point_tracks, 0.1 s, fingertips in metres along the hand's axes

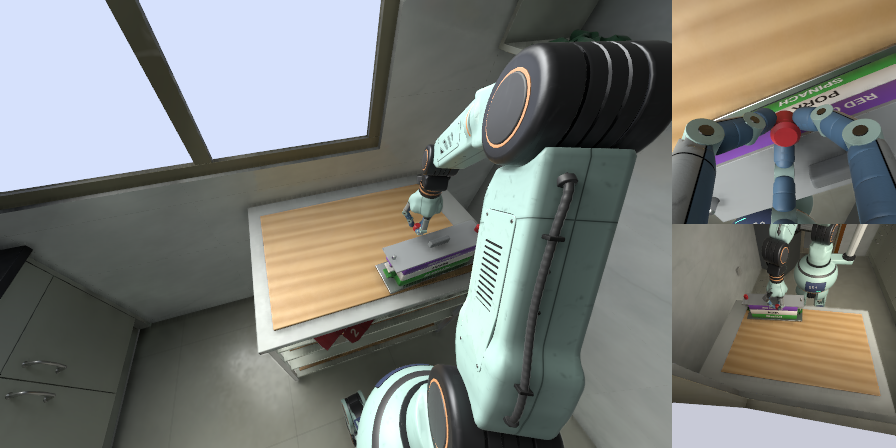R 264 5 752, 5 63 78, 84 40 -37, 18, tips 0 -15 147, 15 8 147, -16 10 146. Base. Camera 1552, 0 -65 -76
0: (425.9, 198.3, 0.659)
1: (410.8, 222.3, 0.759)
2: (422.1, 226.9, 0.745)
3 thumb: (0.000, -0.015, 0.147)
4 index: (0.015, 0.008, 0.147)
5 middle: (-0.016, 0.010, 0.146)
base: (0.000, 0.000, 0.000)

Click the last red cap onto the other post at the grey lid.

0: (419.3, 202.2, 0.621)
1: (407.1, 228.2, 0.718)
2: (413.8, 231.9, 0.708)
3 thumb: (0.000, -0.007, 0.143)
4 index: (0.004, 0.002, 0.141)
5 middle: (-0.005, 0.003, 0.140)
